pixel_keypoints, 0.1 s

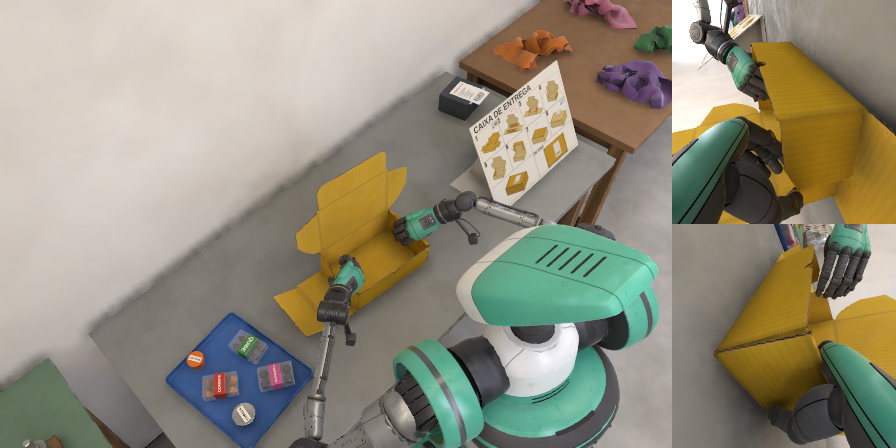R 200 42 1675, -39 27 88, -80 38 -47, 6, tips 16 35 124, 21 55 124, 4 57 124, -13 58 122, -27 61 109. L 8 138 1534, -40 -17 90, -84 47 -29, 28, tips 15 -24 124, 20 -68 125, 4 -67 125, -12 -68 122, -28 -69 110. Base. Camera 1378, -7 -62 -78

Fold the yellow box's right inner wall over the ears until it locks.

R592507498572520497568524499t501515495i500494498m500497499r500497499l500499499 L518588478492582483510565483t500504500i501494500m500494500r500494500l501494500 B500500500
